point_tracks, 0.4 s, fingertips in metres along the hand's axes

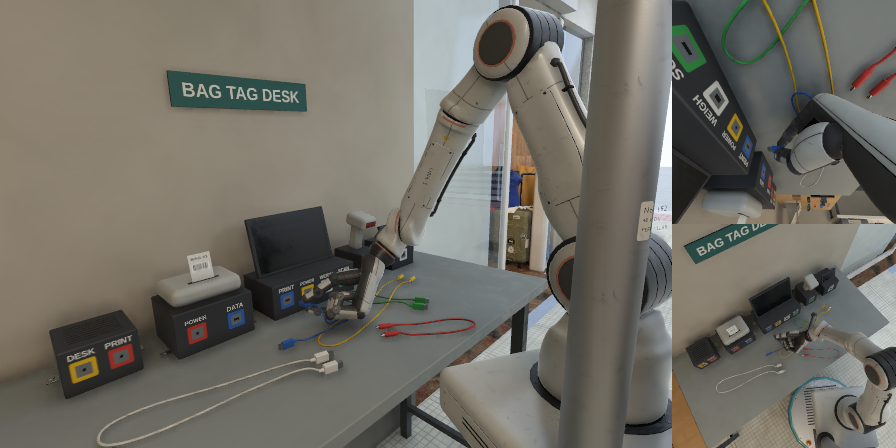R -60 188 871, -98 21 2, 21 98 2, 0, tips 21 56 175, 23 79 178, 9 64 88, -15 61 78, -32 60 71. Base. Camera 1268, -5 -98 -20
0: (358.9, 291.4, 0.868)
1: (308.9, 297.5, 0.870)
2: (310.6, 305.6, 0.871)
3 thumb: (0.021, 0.056, 0.175)
4 index: (0.023, 0.079, 0.178)
5 middle: (0.009, 0.064, 0.088)
6 ring: (-0.015, 0.061, 0.078)
7 little: (-0.032, 0.060, 0.071)
base: (0.000, 0.000, 0.000)

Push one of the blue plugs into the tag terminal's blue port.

0: (351.9, 292.9, 0.885)
1: (302.8, 298.2, 0.889)
2: (304.5, 306.2, 0.890)
3 thumb: (0.024, 0.076, 0.169)
4 index: (0.027, 0.058, 0.169)
5 middle: (0.009, 0.065, 0.088)
6 ring: (-0.015, 0.062, 0.078)
7 little: (-0.031, 0.060, 0.070)
